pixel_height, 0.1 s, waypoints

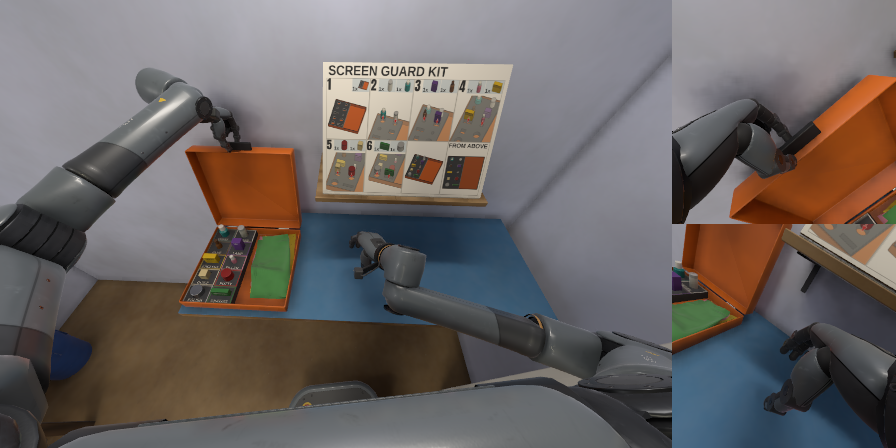R 66 572 349, -21 97 11, -16 -14 98, 70, tips 17 3 124, 27 90 125, 6 90 125, -16 90 121. L -317 362 622, 1 100 9, -17 9 -98, 10, tips 17 -28 124, 25 -65 125, 6 -44 75, -13 -40 67. Base. Head -5 50. Camera 718, 0 77 64, 100 0 0

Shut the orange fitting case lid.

R357257146501500500499t500500500i500500500m500500500r500500500 L230142357500500500496t500497499i499506498m500500499r500500500 B500500500 E501500
